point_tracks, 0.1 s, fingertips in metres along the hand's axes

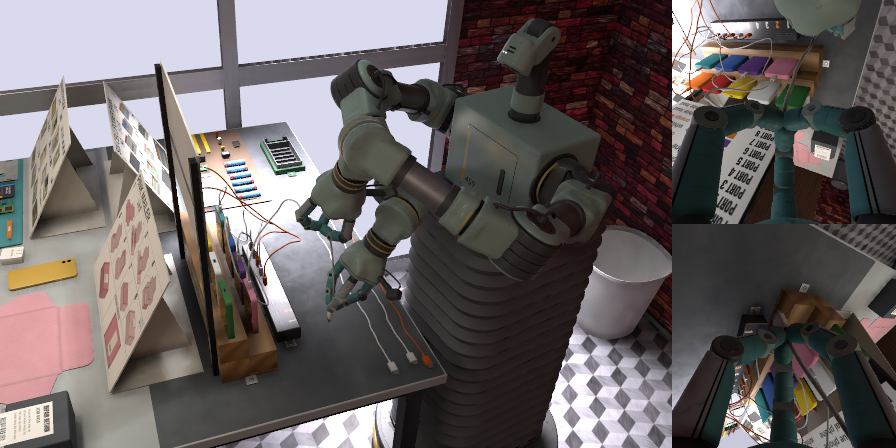R -3 155 1357, -52 74 43, -84 -33 -43, 1, tips 0 -7 146, 10 5 148, -7 3 147. L -28 7 1226, -32 53 79, 63 74 -24, 0, tips 0 7 134, 7 -4 134, -6 -3 134. Base. Camera 1116, 3 -81 -59
0: (366.2, 258.1, 1.306)
1: (338.0, 303.3, 1.362)
2: (328.9, 300.2, 1.352)
3 thumb: (0.000, -0.007, 0.146)
4 index: (0.010, 0.005, 0.148)
5 middle: (-0.007, 0.003, 0.147)
10: (341.2, 189.0, 1.131)
11: (322.8, 231.2, 1.224)
12: (315.8, 222.8, 1.228)
13 thumb: (0.000, 0.007, 0.134)
14 index: (0.007, -0.004, 0.134)
15 middle: (-0.006, -0.003, 0.134)
base: (0.000, 0.000, 0.000)

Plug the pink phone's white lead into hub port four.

0: (366.1, 258.1, 1.306)
1: (337.7, 303.2, 1.361)
2: (329.2, 300.3, 1.353)
3 thumb: (0.000, -0.002, 0.144)
4 index: (0.001, 0.001, 0.143)
5 middle: (0.001, -0.001, 0.143)
10: (341.3, 188.9, 1.131)
11: (322.9, 231.2, 1.223)
12: (315.8, 222.8, 1.228)
13 thumb: (0.000, 0.001, 0.129)
14 index: (-0.001, 0.001, 0.128)
15 middle: (0.002, 0.002, 0.128)
